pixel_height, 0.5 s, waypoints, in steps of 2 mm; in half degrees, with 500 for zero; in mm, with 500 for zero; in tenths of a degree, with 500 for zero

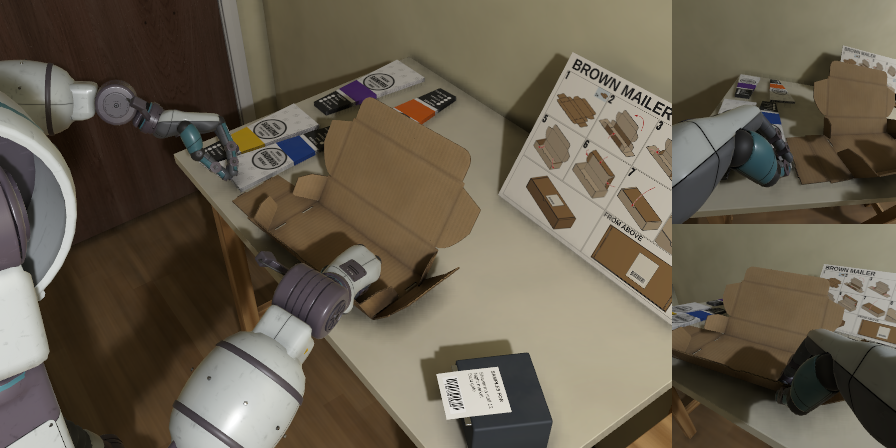R -50 935 854, -17 90 40, 75 -15 64, 0, tips 20 45 153, 28 62 154, 6 65 153. L -286 917 1179, 45 73 -51, -74 0 -67, 0, tips 20 -52 152, 31 -66 154, 6 -64 154. Base. Camera 1762, -5 67 74, 100 7 0

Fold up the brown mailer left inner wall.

R345271433499500501500t505519494i501486494m500500501 L226170422498500498500t501499500i499502500m500500500 B500500500
